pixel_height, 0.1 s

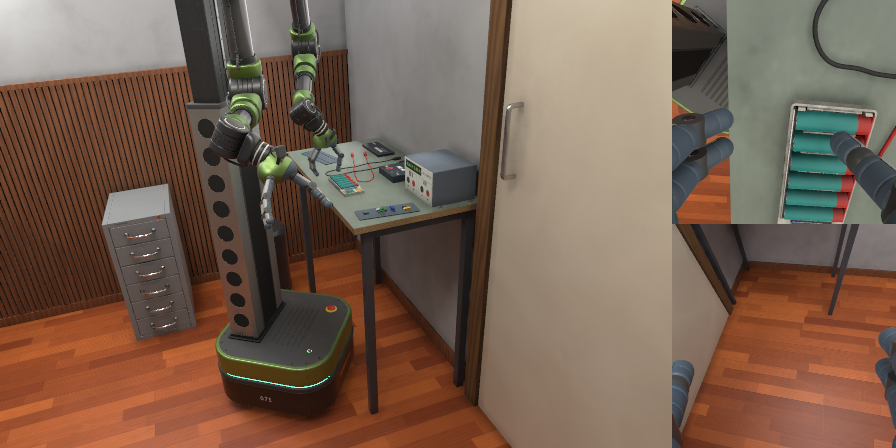R -111 430 973, 41 65 -64, -84 0 -54, 126, tips 0 -75 146, 12 74 147, -12 74 147. L -71 596 1715, 1 100 0, 95 -1 32, 69, tips 0 43 147, 12 -43 146, -12 -44 146. Base. Camera 648, -3 43 90, 100 6 0

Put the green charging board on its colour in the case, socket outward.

R297210218500500500500 L326166060500500501502t500502498i500500500m500500500 B500500500
